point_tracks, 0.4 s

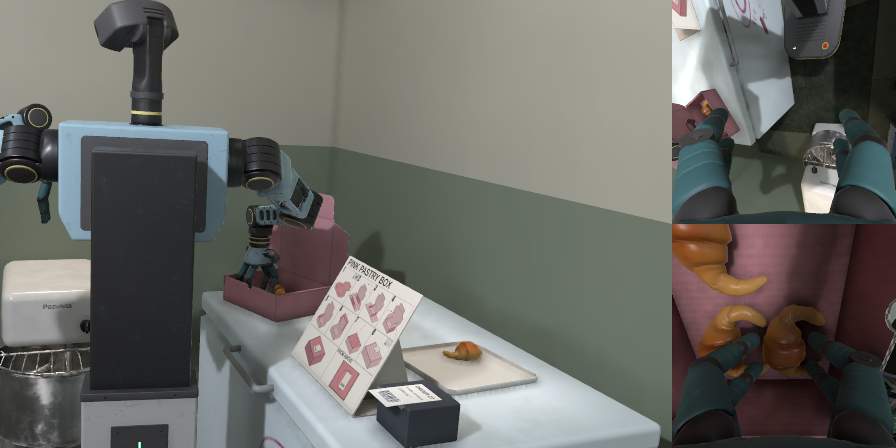R -230 194 2154, -6 98 17, -74 7 -67, 49, tips 19 -33 131, 19 33 131, -19 33 131, -19 -33 131. L -630 -40 1764, 32 92 24, -92 36 -14, 112, tips 19 66 131, 19 -66 131, -19 -66 131, -19 66 131. Base. Camera 612, 6 -98 -17
0: (258.1, 249.5, 2.133)
1: (265.7, 288.1, 2.177)
2: (246.5, 291.2, 2.131)
3: (0.019, -0.033, 0.131)
4: (0.019, 0.033, 0.131)
5: (-0.019, 0.033, 0.131)
6: (-0.019, -0.033, 0.131)
10: (50.6, 159.0, 1.735)
11: (44.2, 216.0, 1.755)
12: (98.0, 196.5, 1.773)
13: (0.019, 0.066, 0.131)
14: (0.019, -0.066, 0.131)
15: (-0.019, -0.066, 0.131)
16: (-0.019, 0.066, 0.131)
base: (0.000, 0.000, 0.000)

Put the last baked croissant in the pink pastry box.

0: (274.0, 217.9, 2.076)
1: (283.0, 258.4, 2.117)
2: (261.4, 260.4, 2.080)
3: (0.019, -0.032, 0.131)
10: (50.6, 159.0, 1.734)
11: (44.2, 215.9, 1.754)
12: (97.9, 196.4, 1.773)
